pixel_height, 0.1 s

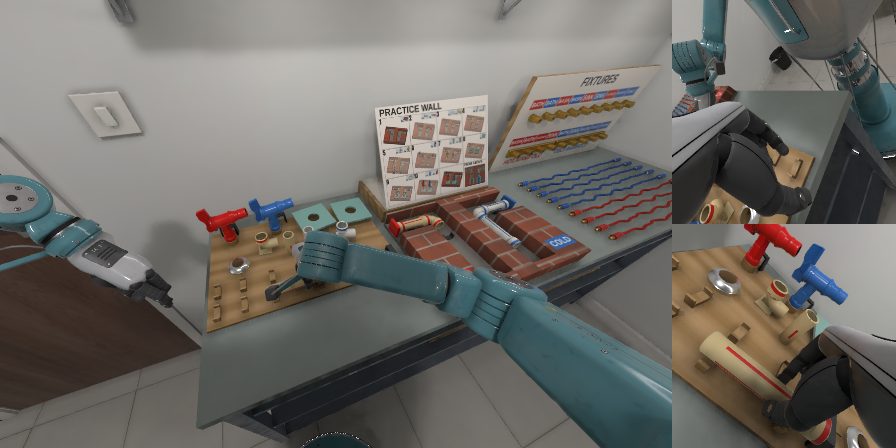R -71 460 303, -1 100 0, -34 0 94, 10, tips 16 29 124, 15 66 125, 7 44 67. L -342 387 209, -1 100 0, -98 -1 19, 29, tips 15 -17 124, 15 -77 125, 6 -44 74. Base. Head 0 43. Camera 510, 0 68 73, 100 0 0

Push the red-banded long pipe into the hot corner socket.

R309270076500505500490t501509498i501491498m500500498 L151298123500500500499t500500500i500501500m500500500 B500500500
